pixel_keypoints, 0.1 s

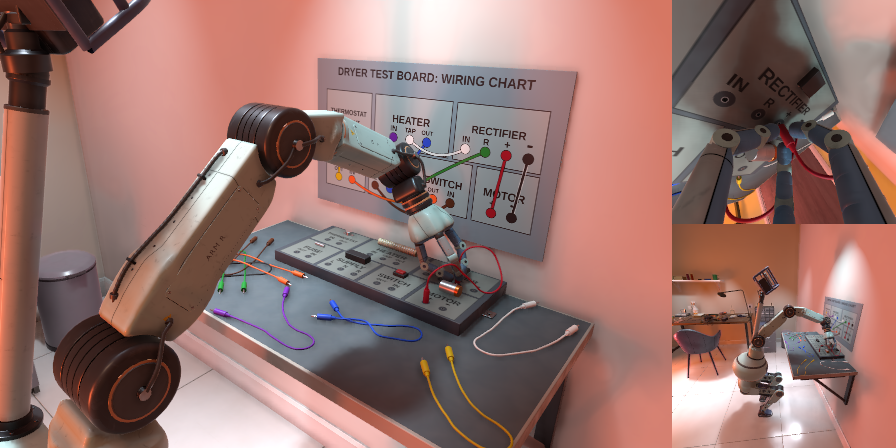R 244 101 998, 48 88 1, 77 -41 -48, 15, tips 0 -14 145, 14 7 146, -15 9 146. Base. Camera 505, 1 -93 -36

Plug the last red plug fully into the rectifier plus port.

R598490486609575498628566497t500499501i501501500m500500501
